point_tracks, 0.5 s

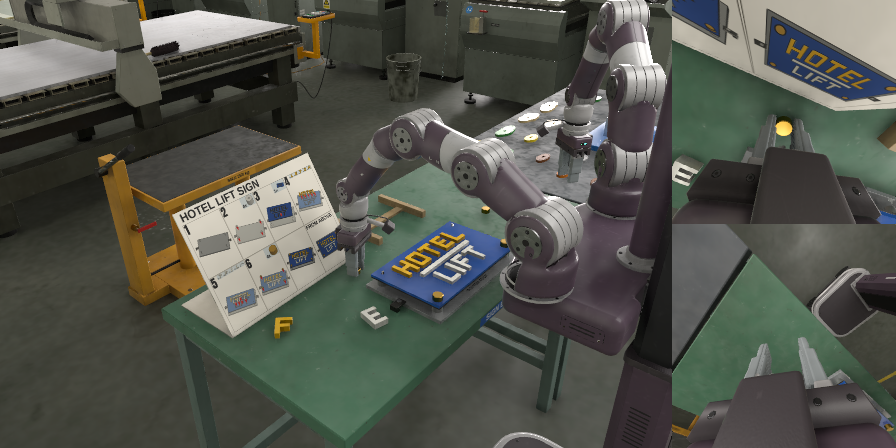R 638 -137 1652, 5 87 49, 19 48 -86, 41. L 50 112 1536, 5 87 49, 48 -45 76, 24. Base. Camera 871, -4 -87 -49
0: (573.8, 132.0, 1.593)
1: (561.6, 168.8, 1.678)
2: (573.1, 177.8, 1.626)
10: (353.2, 226.0, 1.477)
11: (358.5, 262.5, 1.552)
12: (350.8, 271.2, 1.519)
base: (0.000, 0.000, 0.000)

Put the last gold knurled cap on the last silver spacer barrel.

0: (553.1, 135.5, 1.616)
1: (537.3, 173.1, 1.695)
2: (557.6, 178.9, 1.656)
10: (354.3, 203.9, 1.443)
11: (356.8, 244.5, 1.510)
12: (354.4, 248.6, 1.493)
